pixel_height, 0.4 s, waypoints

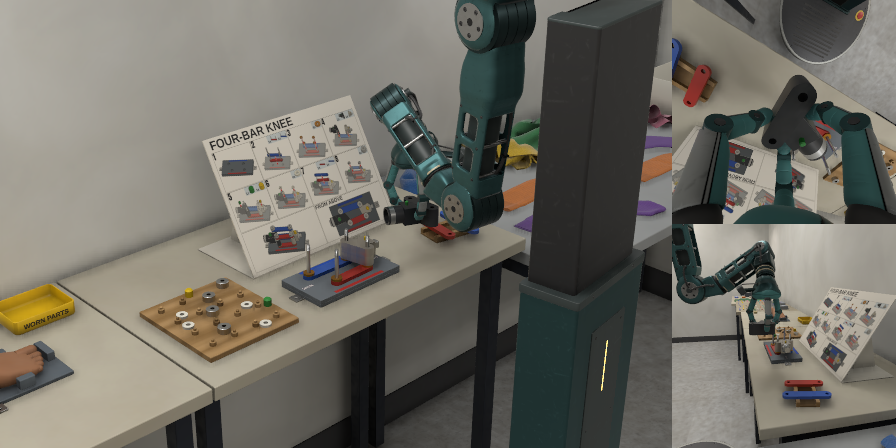R 151 901 2002, 0 100 -1, -75 -1 -67, 37, tips 0 -23 151, 29 16 152, -21 12 152. Base. Camera 1052, 0 42 91, 100 1 0

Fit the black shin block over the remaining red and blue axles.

R413205153500500500486t501523489i467478480m531486482 B545505633
